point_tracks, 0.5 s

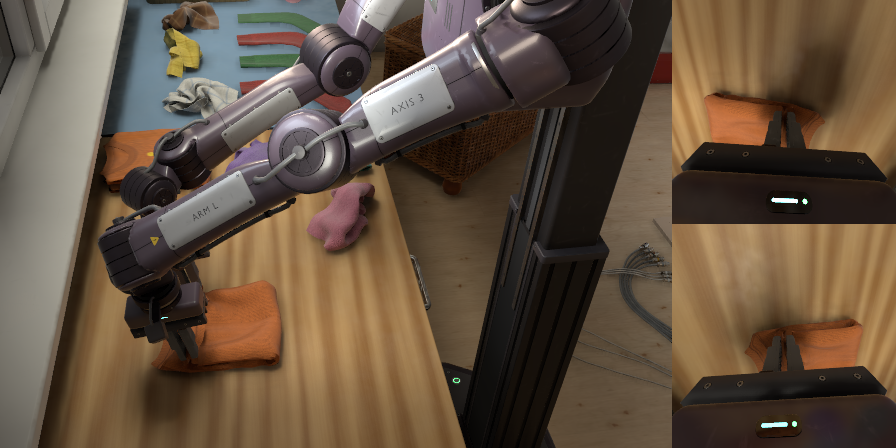R -246 103 1276, 19 73 66, 98 -21 -4, 7. L -232 197 1168, 18 73 66, -98 21 4, 7. Base. Camera 1717, 3 -76 -65
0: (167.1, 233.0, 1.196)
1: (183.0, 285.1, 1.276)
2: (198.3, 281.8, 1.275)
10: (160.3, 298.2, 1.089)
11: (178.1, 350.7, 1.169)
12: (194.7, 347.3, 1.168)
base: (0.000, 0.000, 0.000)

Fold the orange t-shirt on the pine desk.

0: (163.7, 239.9, 1.204)
1: (181.5, 291.0, 1.284)
2: (196.2, 287.6, 1.282)
10: (156.5, 305.8, 1.095)
11: (176.6, 357.4, 1.174)
12: (193.0, 353.5, 1.173)
